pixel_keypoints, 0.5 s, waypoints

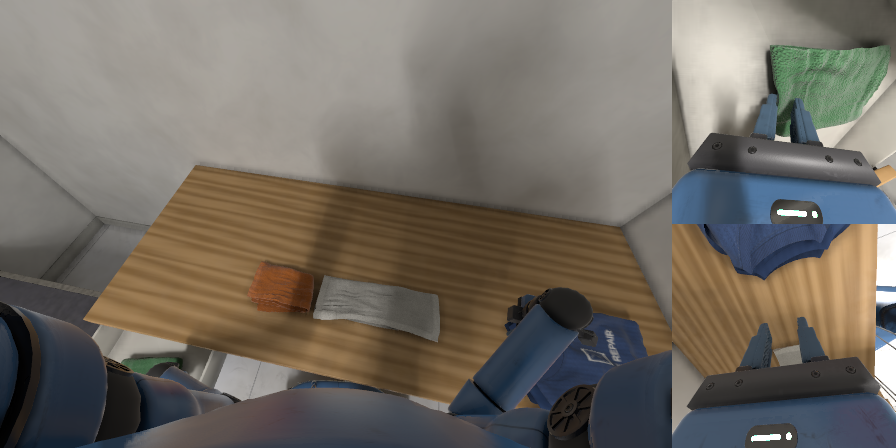R 460 260 697, 16 47 87, -33 85 -40, 38. L -534 509 883, -36 48 80, -93 -24 -27, 23. Base. Head 3 54. Camera 1712, 0 -58 -81

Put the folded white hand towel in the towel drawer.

R699638500 L323728448323729456341732455 B500500500 E500500
